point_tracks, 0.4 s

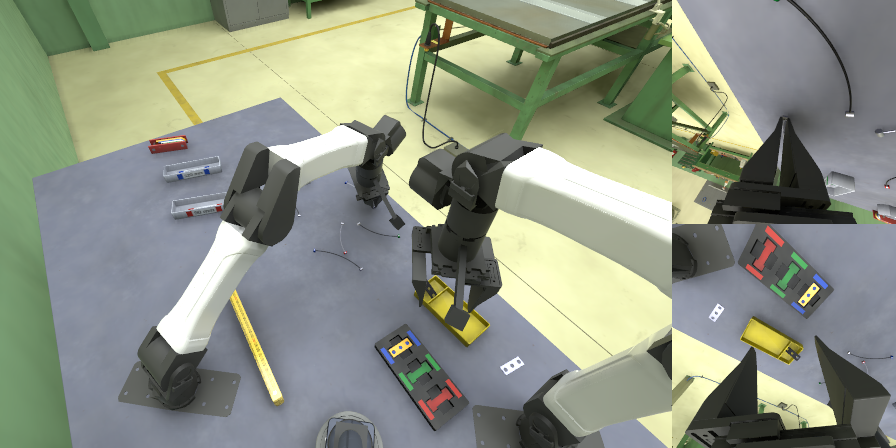R 177 128 555, 1 67 74, -99 -10 10, 75. L 95 -49 870, 7 24 97, -94 33 -1, 6. Camera 642, 0 -65 -76
0: (464.9, 258.3, 0.466)
1: (475.2, 306.1, 0.550)
2: (414.9, 298.8, 0.560)
10: (374.7, 187.6, 0.754)
11: (368.0, 205.4, 0.870)
12: (377.6, 202.0, 0.870)

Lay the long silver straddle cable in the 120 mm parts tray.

0: (464.8, 258.2, 0.466)
1: (475.1, 306.0, 0.550)
2: (414.7, 298.8, 0.560)
10: (373.5, 174.3, 0.716)
11: (368.7, 190.8, 0.834)
12: (376.7, 187.3, 0.834)
